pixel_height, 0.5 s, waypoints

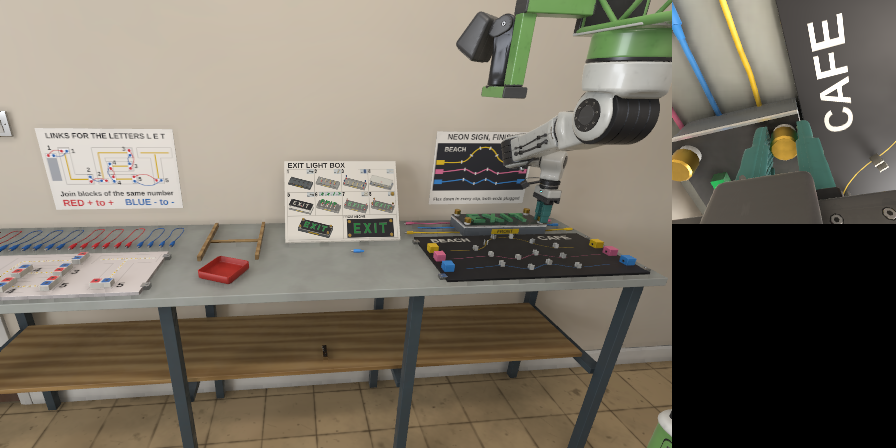R 808 472 1329, 0 100 0, 4 0 -100, 24. Base. Camera 537, 1 36 93, 100 -2 0

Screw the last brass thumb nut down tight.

R540217066501615500492 B500500500
